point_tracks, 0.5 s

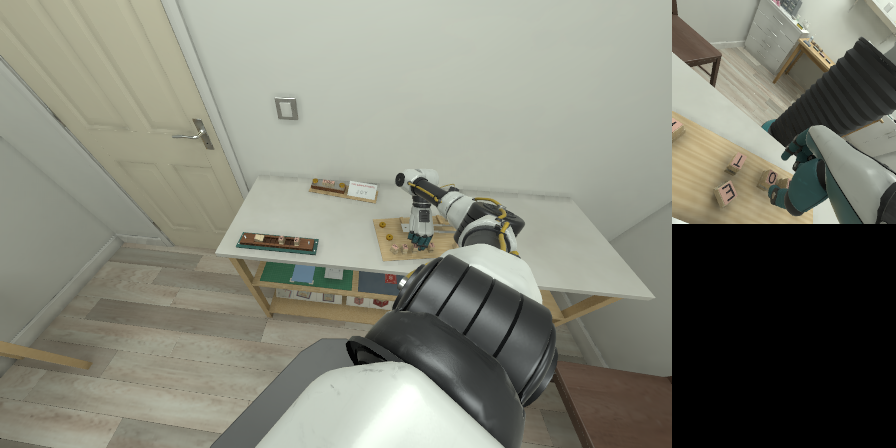R 299 64 810, -1 66 75, -3 75 -66, 24, tips 15 20 124, 15 74 125, 6 43 74, -10 40 66, -22 39 59. Base. Head -46 48. Camera 720, 0 -66 -75
0: (428.3, 218.4, 0.720)
1: (416.4, 235.9, 0.825)
2: (419.0, 245.7, 0.796)
3: (0.015, 0.020, 0.124)
4: (0.015, 0.074, 0.125)
5: (0.006, 0.043, 0.074)
6: (-0.010, 0.040, 0.066)
7: (-0.022, 0.039, 0.059)
base: (0.000, 0.000, 0.000)
head: (-0.799, 0.844)

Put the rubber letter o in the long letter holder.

0: (427.0, 219.3, 0.729)
1: (415.6, 237.2, 0.831)
2: (417.7, 245.5, 0.807)
3: (0.015, 0.025, 0.124)
4: (0.015, 0.070, 0.125)
5: (0.006, 0.044, 0.073)
6: (-0.010, 0.040, 0.065)
7: (-0.021, 0.039, 0.059)
head: (-0.797, 0.844)
